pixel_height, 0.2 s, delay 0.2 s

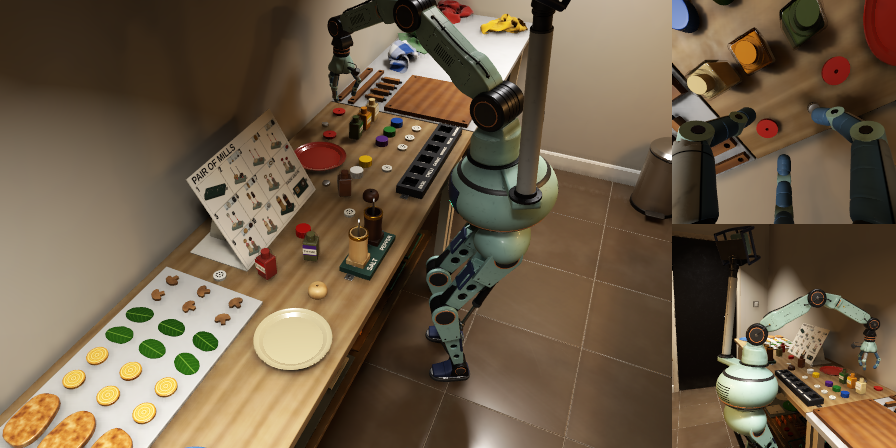R 12 961 1975, -1 100 -1, -99 -1 -10, 72, tips 0 -44 147, 38 22 147, -38 22 146. Base. Camera 1088, -1 63 78, 100 1 0

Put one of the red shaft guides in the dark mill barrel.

R338093087501501500501t500500500i500500500m500499500 B500500500
